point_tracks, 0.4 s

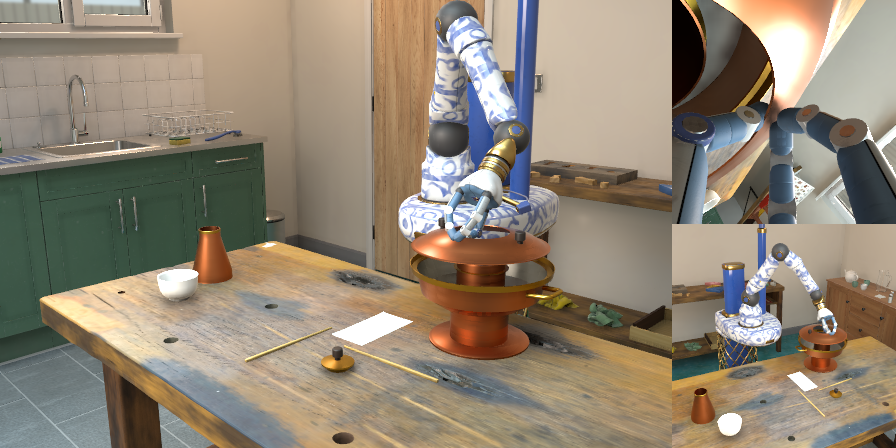R 239 22 1365, -51 81 -30, -53 -57 -63, 2, tips 0 -18 146, 5 0 144, -4 0 144. Base. Camera 1363, -2 -97 -24
0: (482.9, 186.4, 1.401)
1: (458.3, 237.5, 1.372)
2: (453.6, 231.2, 1.358)
3: (0.000, -0.018, 0.146)
4: (0.005, 0.000, 0.144)
5: (-0.004, 0.000, 0.144)
base: (0.000, 0.000, 0.000)

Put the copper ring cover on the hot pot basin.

0: (484.8, 190.5, 1.407)
1: (462.5, 244.9, 1.386)
2: (451.8, 230.1, 1.354)
3: (0.000, 0.010, 0.128)
4: (-0.026, -0.015, 0.114)
5: (0.026, -0.015, 0.115)
